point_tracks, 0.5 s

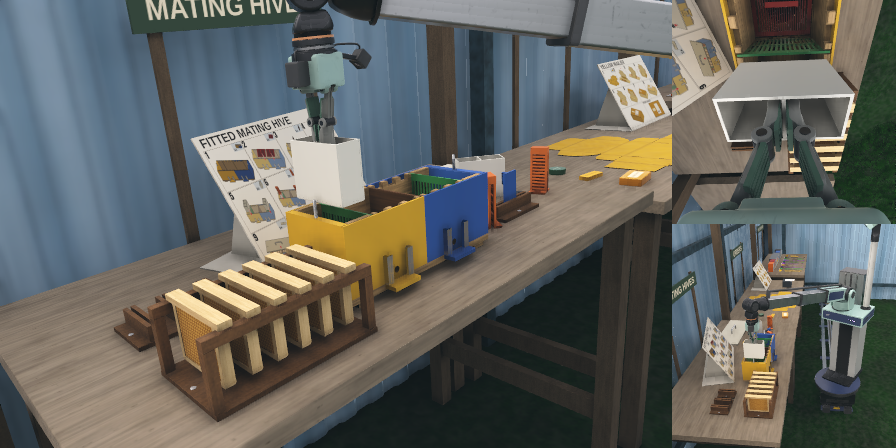R -19 -128 875, 10 95 31, 66 17 -73, 3. Camera 408, -10 -95 -31
0: (314.6, 62.9, 0.838)
1: (318.3, 141.4, 0.883)
2: (327.7, 142.3, 0.866)

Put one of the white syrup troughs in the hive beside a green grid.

0: (318.6, 100.6, 0.855)
1: (322.5, 175.7, 0.899)
2: (330.6, 177.0, 0.885)
